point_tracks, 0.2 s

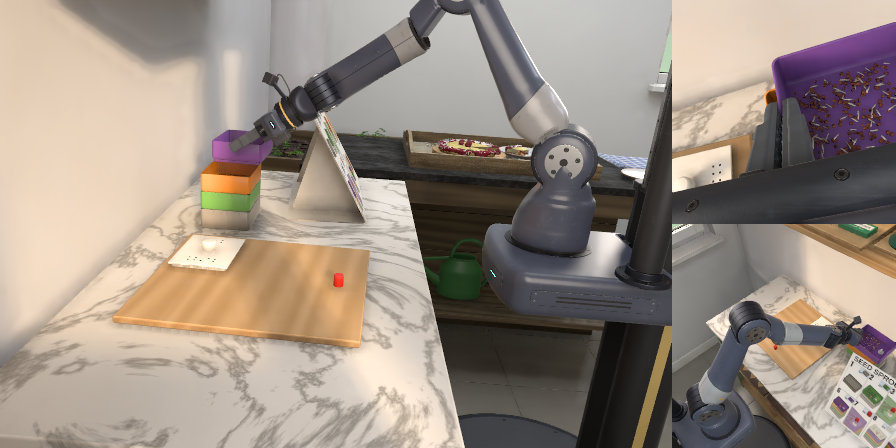R -216 -169 1307, -85 47 23, 8 -32 94, 3. Base. Camera 466, 7 -94 -33
0: (281.5, 116.4, 1.280)
1: (233.9, 145.6, 1.296)
2: (236.3, 143.5, 1.317)
base: (0.000, 0.000, 0.000)

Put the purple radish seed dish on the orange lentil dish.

0: (275.4, 118.4, 1.267)
1: (227.4, 147.9, 1.283)
2: (229.5, 146.0, 1.302)
